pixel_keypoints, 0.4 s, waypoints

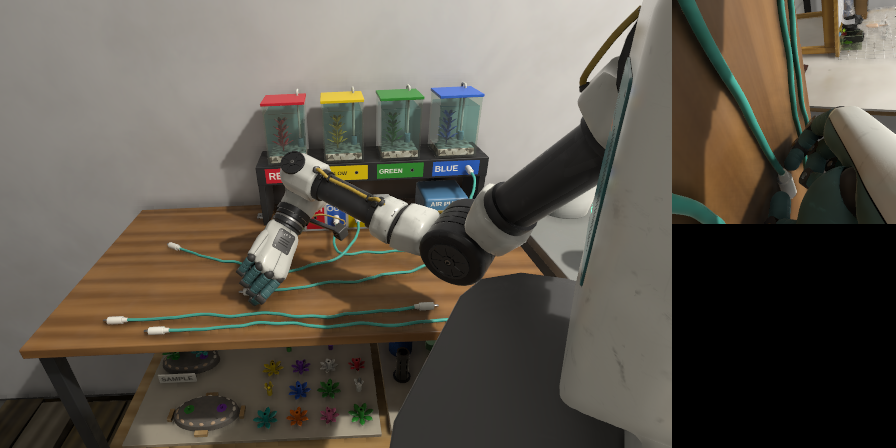R -157 128 750, -64 70 32, 8 48 -88, 10, tips 17 30 106, 17 65 107, 6 44 74, -10 40 66, -22 39 59. Base. Camera 466, -4 -88 -48

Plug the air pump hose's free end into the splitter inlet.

R453539503415599500414611507t501502500i501494500m500500500r500500500l500500500 B500500500
